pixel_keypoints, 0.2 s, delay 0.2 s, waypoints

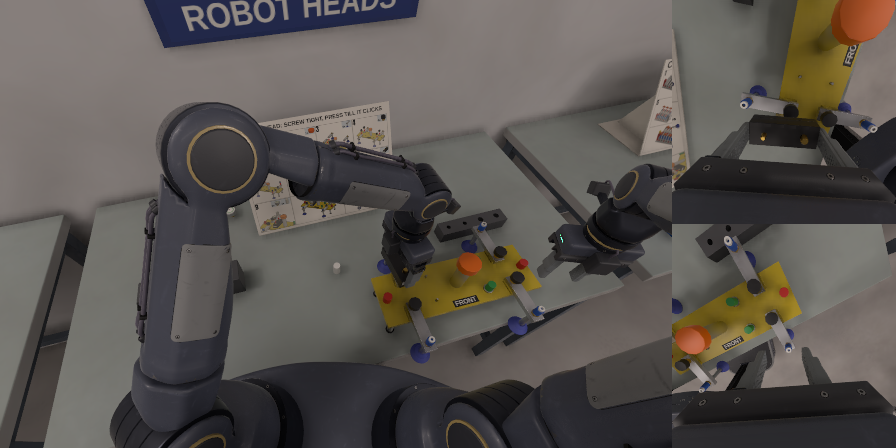R 429 93 588, 1 59 81, 99 10 -8, 50. L 134 82 660, 0 59 81, 36 75 -55, 91. Base. Head 1 54. Camera 1596, 0 -59 -81

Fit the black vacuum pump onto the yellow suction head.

R765519500702567499740574501 L616534512611609514589549507 B500501500
